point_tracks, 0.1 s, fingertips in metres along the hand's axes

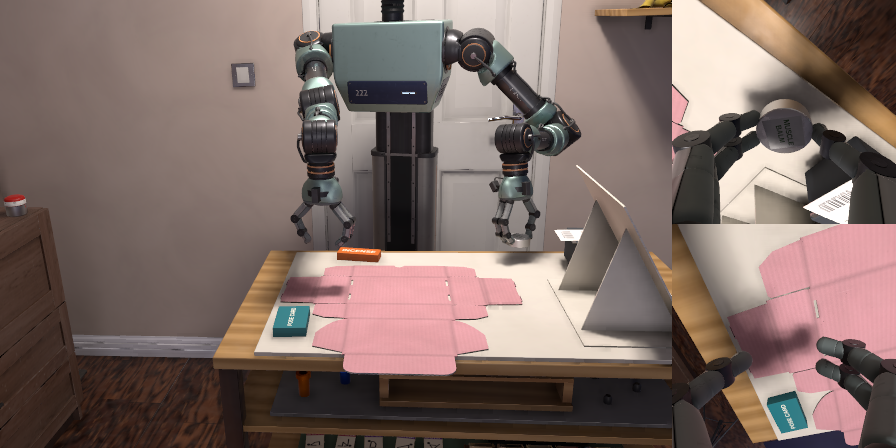R -27 38 1389, 3 95 32, 95 7 -31, 59, tips 0 -39 138, 12 38 138, -12 38 138. L 441 27 1519, 9 98 17, 89 -16 42, 48, tips 0 34 145, 12 -30 146, -12 -30 146. Base. Camera 592, -3 -95 -32
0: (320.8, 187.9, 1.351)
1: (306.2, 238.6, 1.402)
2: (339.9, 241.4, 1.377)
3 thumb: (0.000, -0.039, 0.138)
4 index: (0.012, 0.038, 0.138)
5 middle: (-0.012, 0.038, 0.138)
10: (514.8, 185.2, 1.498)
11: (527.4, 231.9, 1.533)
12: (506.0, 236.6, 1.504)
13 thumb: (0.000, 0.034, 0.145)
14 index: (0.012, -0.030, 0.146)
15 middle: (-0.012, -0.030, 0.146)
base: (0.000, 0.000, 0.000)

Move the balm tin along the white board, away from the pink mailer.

0: (320.7, 187.9, 1.351)
1: (306.2, 238.6, 1.402)
2: (339.8, 241.4, 1.377)
10: (522.8, 191.9, 1.506)
11: (532.7, 238.4, 1.540)
12: (517.4, 242.5, 1.515)
13 thumb: (0.000, 0.024, 0.143)
14 index: (0.012, -0.023, 0.145)
15 middle: (-0.012, -0.023, 0.145)
